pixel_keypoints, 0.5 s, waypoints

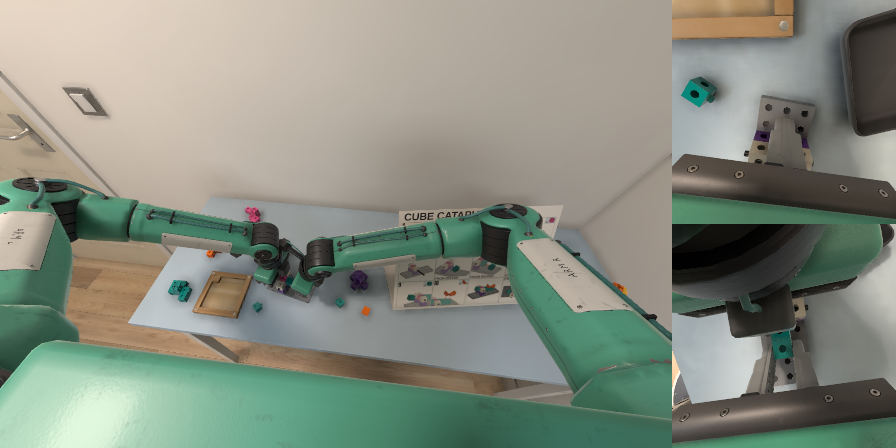R -112 175 713, -39 47 79, 33 -73 60, 20. L -177 173 746, -1 63 77, 32 -73 60, 0. Base. Head 6 50. Camera 1486, 0 -64 -77

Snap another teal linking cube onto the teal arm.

R477548403458585410466560423 L435553500445577504441589496 B500500500
